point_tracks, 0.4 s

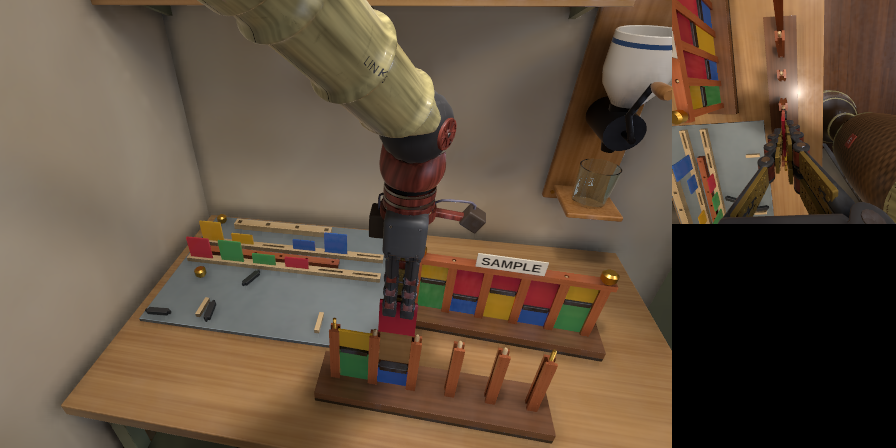R 94 118 615, 2 82 57, -21 56 -80, 4. Base. Camera 1490, -2 -82 -57
0: (404.1, 238.1, 0.546)
1: (398.7, 296.8, 0.625)
2: (397.3, 308.3, 0.606)
base: (0.000, 0.000, 0.000)

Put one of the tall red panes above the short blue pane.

0: (402.4, 257.1, 0.564)
1: (397.3, 312.6, 0.641)
2: (396.1, 322.5, 0.625)
